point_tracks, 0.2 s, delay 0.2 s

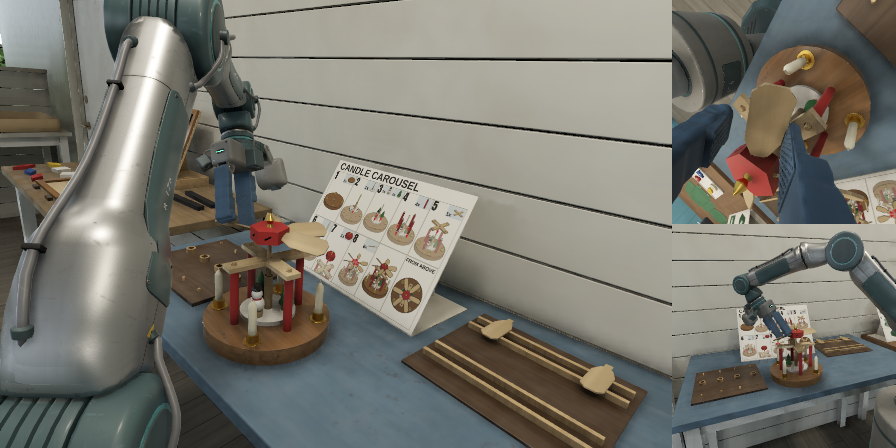R -171 -3 770, 13 97 -18, 37 12 92, 48. Base. Camera 442, 7 -95 -31
0: (238.7, 161.3, 0.792)
1: (233.5, 219.1, 0.739)
2: (254.4, 223.7, 0.802)
base: (0.000, 0.000, 0.000)

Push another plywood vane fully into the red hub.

0: (239.3, 144.4, 0.796)
1: (234.6, 200.7, 0.744)
2: (254.5, 206.5, 0.804)
